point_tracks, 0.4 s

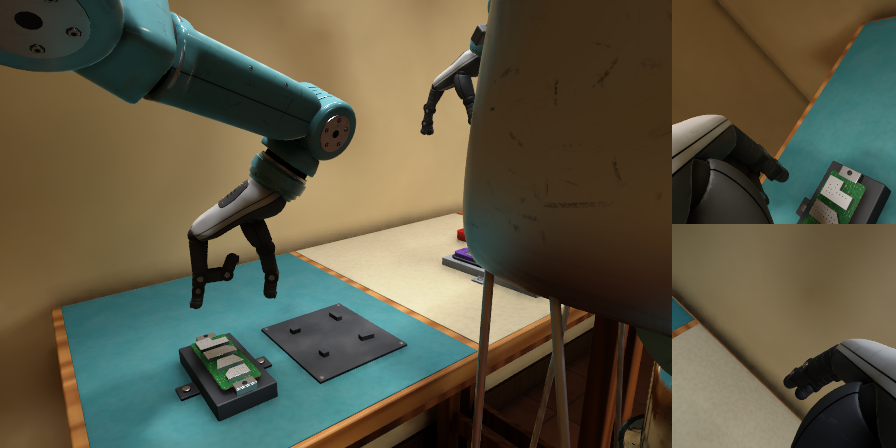R 212 -175 814, 3 96 26, -60 -19 78, 96, tips 15 -12 123, 21 106 124, 4 106 125. L -124 81 522, 2 96 27, 98 -8 20, 48, tips 17 -3 125, 16 -88 128, 6 -43 74. Base. Camera 318, -3 -96 -26
0: (452.4, 59.1, 0.783)
1: (476.4, 129.0, 0.769)
2: (425.9, 127.3, 0.860)
3: (0.015, -0.012, 0.123)
4: (0.021, 0.106, 0.124)
5: (0.004, 0.106, 0.125)
10: (221.5, 191.7, 0.490)
11: (259.8, 288.1, 0.529)
12: (200.8, 294.4, 0.516)
13: (0.017, -0.003, 0.125)
14: (0.016, -0.088, 0.128)
15: (0.006, -0.043, 0.074)
base: (0.000, 0.000, 0.000)

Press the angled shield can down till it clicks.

0: (452.1, 59.1, 0.783)
1: (476.1, 129.0, 0.769)
2: (425.7, 127.3, 0.860)
10: (219.4, 158.2, 0.455)
11: (262.2, 266.6, 0.486)
12: (198.2, 268.2, 0.487)
13: (0.015, -0.002, 0.124)
14: (0.016, -0.091, 0.126)
